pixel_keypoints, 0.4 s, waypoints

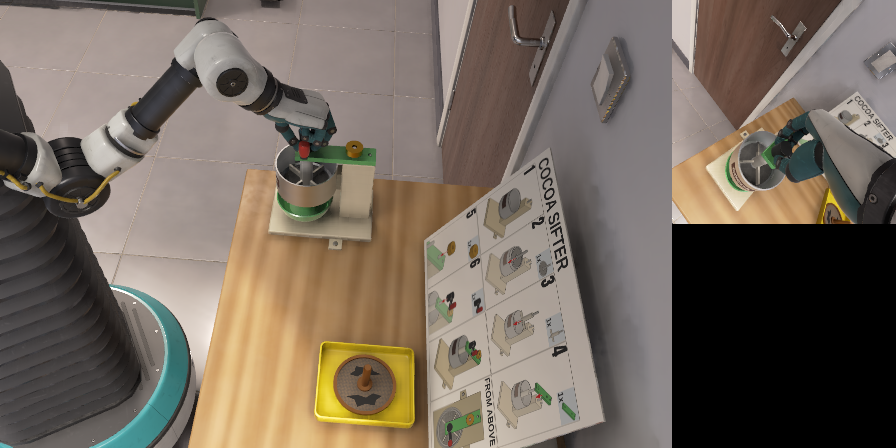R -52 -136 1029, 2 60 80, 95 -27 17, 12, tips 15 35 123, 25 62 125, 4 61 124, -10 42 56, -22 42 51. Base. Camera 924, 4 -61 -79

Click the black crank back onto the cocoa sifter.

R464297505462382505473378503t505531486i495482493m501486494r500500500l500500500 B500500500
